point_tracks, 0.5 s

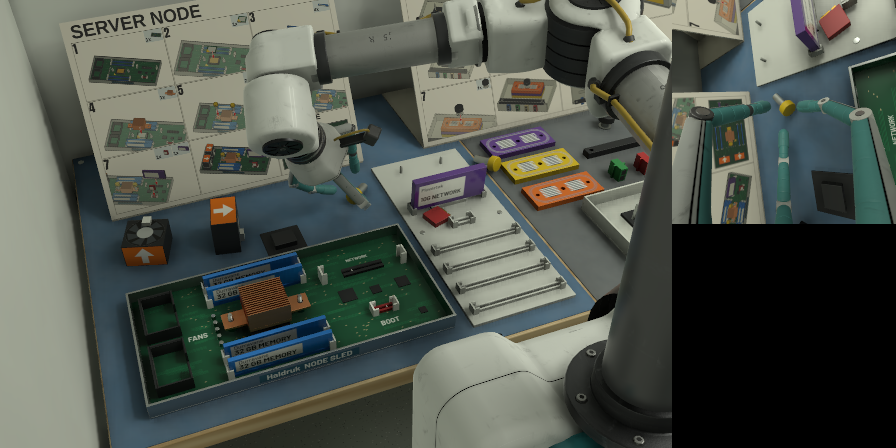R 19 -59 1096, 29 21 93, -33 94 -11, 40, tips 0 -27 200, 23 13 199, -23 13 200. Camera 1575, -2 -75 -66
0: (323.5, 161.1, 0.984)
1: (353.9, 165.8, 1.099)
2: (340.9, 202.5, 1.092)
3: (0.000, -0.027, 0.200)
4: (0.023, 0.013, 0.199)
5: (-0.023, 0.013, 0.200)

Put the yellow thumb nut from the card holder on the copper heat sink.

0: (330.1, 166.5, 1.013)
1: (359.4, 169.6, 1.128)
2: (347.0, 205.6, 1.122)
3: (0.000, -0.027, 0.199)
